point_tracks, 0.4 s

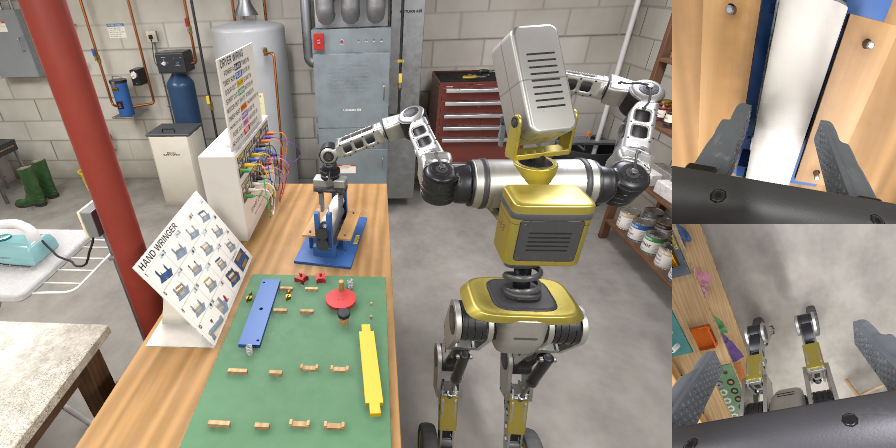R 598 -265 1344, 4 86 50, 100 1 -9, 110. L -16 -54 1467, 3 86 50, -97 -9 21, 54. Base. Camera 833, -4 -86 -50
0: (526.2, 104.4, 1.283)
1: (498.4, 141.7, 1.350)
2: (539.8, 141.4, 1.338)
10: (329.1, 176.6, 1.407)
11: (320.4, 206.9, 1.475)
12: (340.7, 208.5, 1.459)
base: (0.000, 0.000, 0.000)

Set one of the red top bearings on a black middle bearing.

0: (526.2, 104.3, 1.283)
1: (498.3, 141.7, 1.350)
2: (539.8, 141.4, 1.338)
10: (327.0, 158.9, 1.347)
11: (321.9, 191.7, 1.411)
12: (335.2, 192.5, 1.403)
